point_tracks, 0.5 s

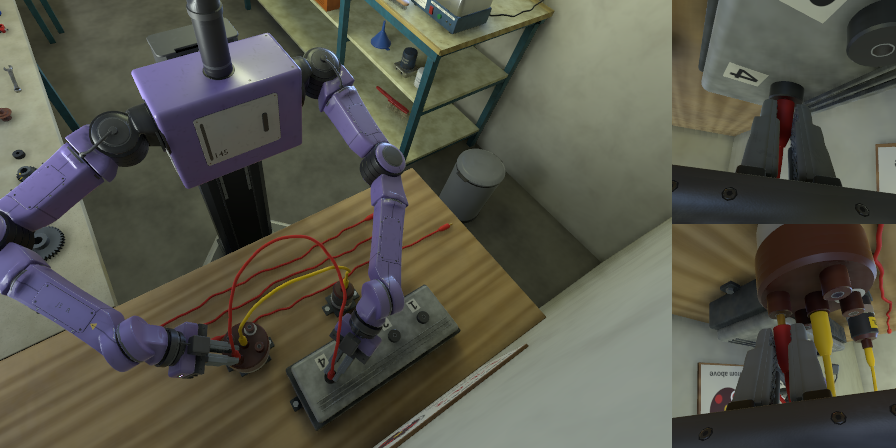R -224 279 797, 66 34 67, -11 -84 53, 14. L -4 325 829, -48 83 28, 78 55 -30, 14. Base. Camera 988, 7 -53 -85
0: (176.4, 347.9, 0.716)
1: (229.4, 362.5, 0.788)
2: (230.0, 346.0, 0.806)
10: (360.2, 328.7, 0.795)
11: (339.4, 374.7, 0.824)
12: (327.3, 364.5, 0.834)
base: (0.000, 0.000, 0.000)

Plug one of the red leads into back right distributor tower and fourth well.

0: (182.7, 351.9, 0.731)
1: (232.1, 362.4, 0.811)
2: (232.4, 352.8, 0.822)
10: (361.4, 330.1, 0.800)
11: (337.3, 373.4, 0.830)
12: (330.2, 367.2, 0.836)
base: (0.000, 0.000, -0.001)
